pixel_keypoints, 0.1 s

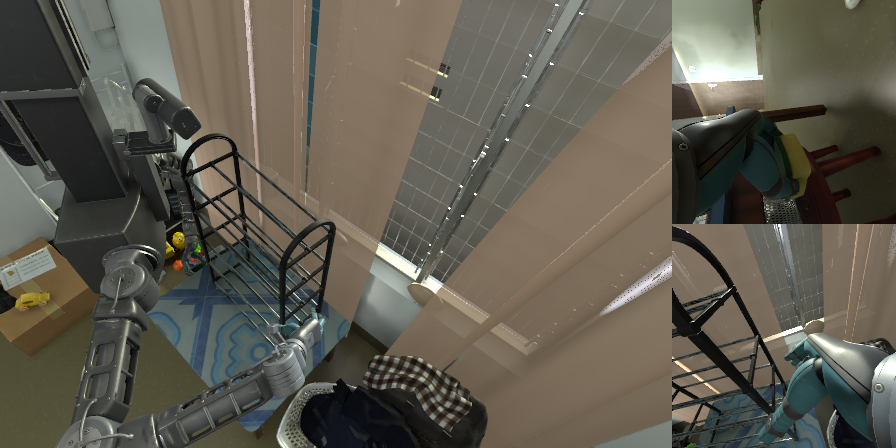R -111 251 952, -48 -8 88, 87 -20 46, 96, tips 15 -12 123, 21 106 124, 4 106 125, -13 107 122. L -648 224 1720, 59 79 19, 60 -58 55, 48, tips 15 -15 124, 21 -78 125, 4 -78 125, -12 -70 122. Base. Camera 1794, 11 -63 -77

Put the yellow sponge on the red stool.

R476664500436651500477631500t500500500i500500500m500500500r500500500 L354547502374572499366583505t500495500i500503500m500502500r500499500 B500500500
